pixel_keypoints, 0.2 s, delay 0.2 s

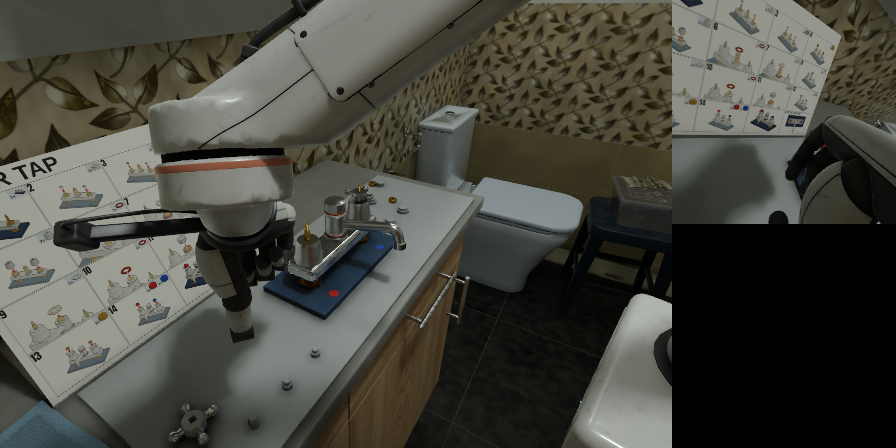R -122 107 500, 2 85 53, -23 -51 83, 25, tips 23 34 155, 23 99 156, 8 62 105, -14 57 94, -30 56 85. Base. Camera 453, -2 -86 -52

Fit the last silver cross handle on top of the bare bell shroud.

R354618423371758421378705437t500500500i500500500m500500500r500500499l500500499 B500500500
